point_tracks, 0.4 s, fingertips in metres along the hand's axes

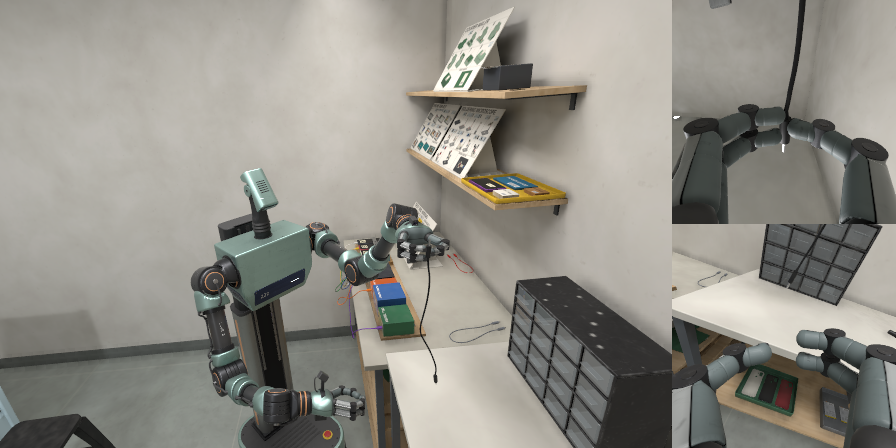R 74 481 961, 97 5 23, 23 1 -97, 21, tips 0 -20 129, 12 19 130, -12 18 131. L 199 66 753, 7 36 -93, 100 -8 5, 3, tips 0 12 130, 12 -7 130, -12 -9 131. Base. Camera 1800, -8 -93 -35
0: (319.0, 401.2, 0.933)
1: (359.6, 394.4, 0.981)
2: (364.2, 401.9, 0.941)
3 thumb: (0.000, -0.020, 0.129)
4 index: (0.012, 0.019, 0.130)
5 middle: (-0.012, 0.018, 0.131)
10: (411.9, 232.4, 0.865)
11: (432.5, 253.4, 0.754)
12: (422.0, 254.2, 0.753)
13 thumb: (0.000, 0.012, 0.130)
14 index: (0.012, -0.007, 0.130)
15 middle: (-0.012, -0.009, 0.131)
base: (0.000, 0.000, 0.000)

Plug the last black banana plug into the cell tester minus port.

0: (322.4, 399.8, 0.941)
1: (363.5, 393.6, 0.984)
2: (367.5, 402.5, 0.944)
4 index: (0.012, 0.019, 0.131)
10: (414.7, 235.8, 0.847)
11: (429.2, 258.1, 0.734)
12: (419.6, 258.6, 0.736)
13 thumb: (0.000, 0.001, 0.122)
14 index: (0.012, 0.000, 0.126)
15 middle: (-0.012, 0.001, 0.126)
